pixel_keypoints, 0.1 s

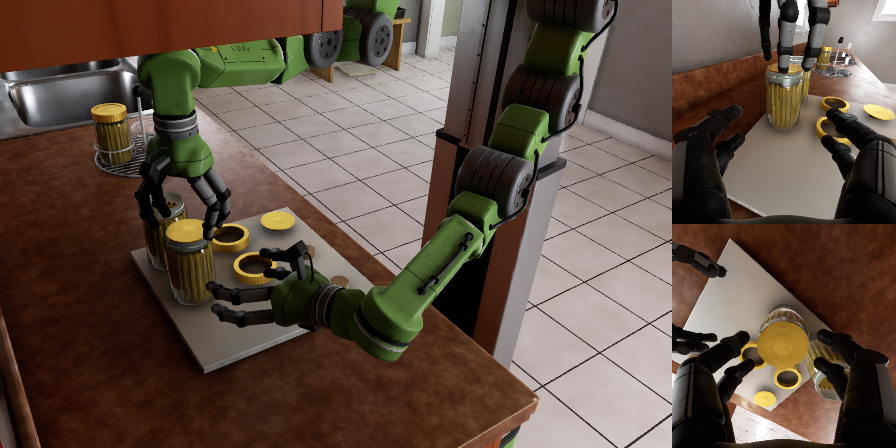R -233 -5 933, -4 84 53, -96 -18 20, 74, tips 19 -46 147, 18 45 147, -18 44 147, -18 -45 147. L -138 85 907, -80 -16 58, 59 -41 70, 94, tips 18 55 146, 18 -55 147, -18 -56 147, -18 55 147. Base. Camera 1555, 4 -85 -53

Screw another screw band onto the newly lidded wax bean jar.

R348371504384486503326469505t500498500i500503500m500503500r500497500 L469610500432558498382609502t500500500i500500500m500500500r500501500 B500500500
